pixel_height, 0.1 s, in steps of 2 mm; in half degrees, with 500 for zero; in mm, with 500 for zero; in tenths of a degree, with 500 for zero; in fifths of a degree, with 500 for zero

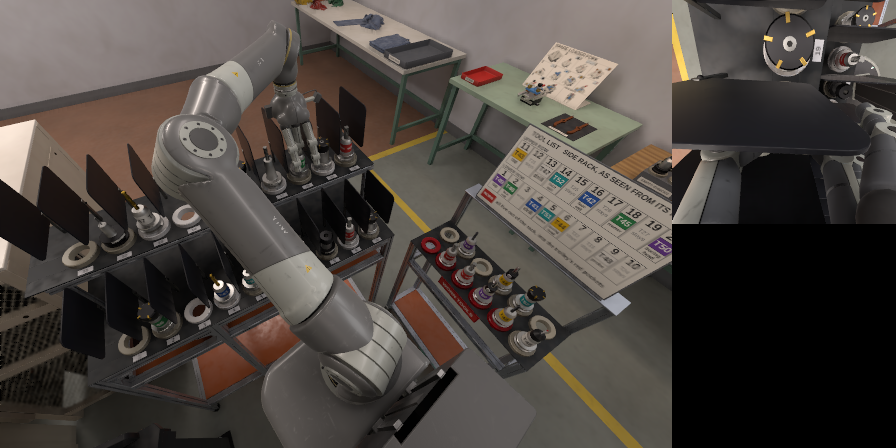R -130 521 708, 0 100 0, 49 0 -87, 0, tips 0 -12 174, 30 96 176, 0 5 175, -30 96 175. Base. Head -40 52. Camera 1842, 0 79 62, 100 0 0

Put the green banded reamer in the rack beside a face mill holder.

R294147660500500500510t500488502i500522487m500516503r500522486 B500500500
